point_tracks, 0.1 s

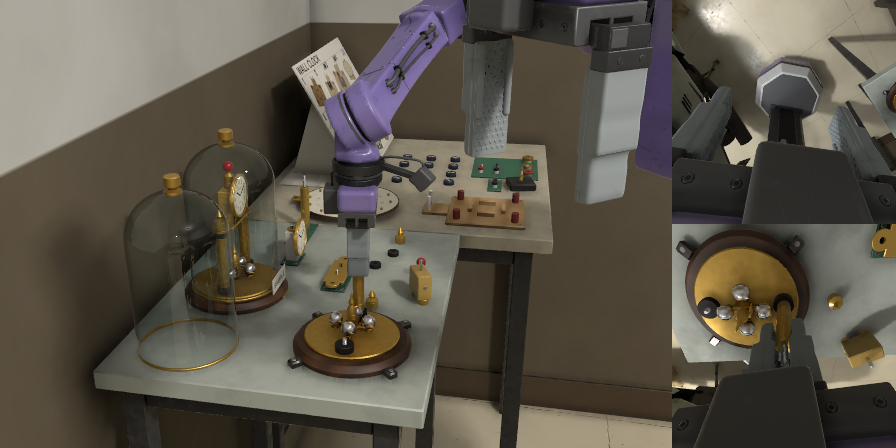R 31 55 1059, 1 93 37, 8 -37 92, 15. L 123 -42 464, 2 93 37, -44 -33 84, 94. Base. Camera 551, -2 -93 -37
0: (357.4, 180.8, 1.014)
1: (356.8, 268.0, 1.042)
2: (358.2, 257.4, 1.075)
10: (554.5, -54.8, 0.420)
11: (480.8, 133.3, 0.512)
12: (606.1, 180.7, 0.417)
base: (0.000, 0.000, 0.000)

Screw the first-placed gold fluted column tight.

0: (356.3, 178.9, 1.013)
1: (351.9, 263.1, 1.051)
2: (361.5, 258.5, 1.065)
10: (555.3, -54.6, 0.420)
11: (481.4, 133.5, 0.512)
12: (606.8, 180.9, 0.416)
